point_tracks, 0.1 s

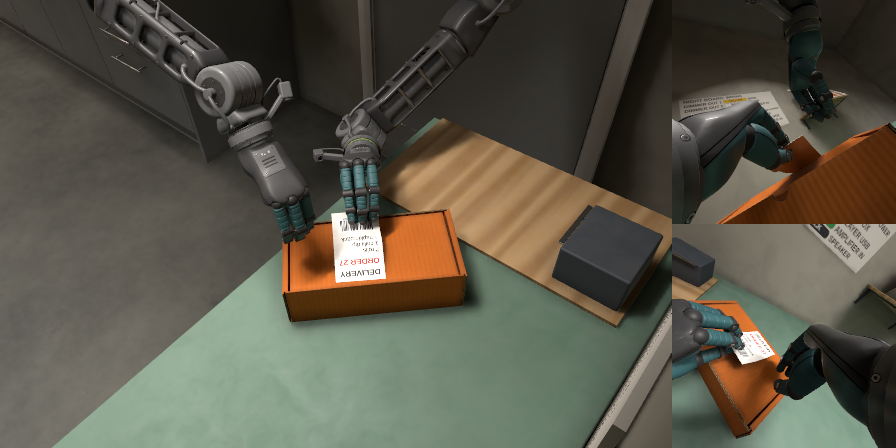R -58 0 880, 14 71 69, 50 55 -67, 12, tips 15 33 124, 21 59 125, 4 60 125, -13 61 122. L 31 -10 913, 4 95 -30, 9 30 95, 0, tips 15 -42 124, 21 -52 125, 4 -52 125, -13 -48 121. Base. Camera 1608, -8 -67 -74
0: (280.6, 160.9, 0.798)
1: (292.1, 217.2, 0.891)
2: (301.5, 228.6, 0.869)
3: (0.015, 0.033, 0.124)
4: (0.021, 0.059, 0.125)
5: (0.004, 0.060, 0.125)
6: (-0.013, 0.061, 0.122)
10: (350.8, 147.4, 0.950)
11: (355.1, 218.4, 0.923)
12: (354.4, 214.5, 0.904)
13: (0.015, -0.042, 0.124)
14: (0.021, -0.052, 0.125)
15: (0.004, -0.052, 0.125)
16: (-0.013, -0.048, 0.121)
base: (0.000, 0.000, 0.000)

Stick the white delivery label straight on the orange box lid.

0: (308.4, 177.2, 0.782)
1: (316.3, 231.8, 0.876)
2: (324.1, 240.5, 0.862)
3: (0.016, 0.037, 0.123)
4: (0.021, 0.057, 0.124)
5: (0.004, 0.058, 0.124)
10: (351.6, 150.9, 0.964)
11: (355.9, 220.9, 0.938)
12: (355.2, 217.2, 0.919)
13: (0.016, -0.053, 0.119)
14: (0.020, -0.045, 0.122)
15: (0.004, -0.048, 0.123)
16: (-0.012, -0.047, 0.120)
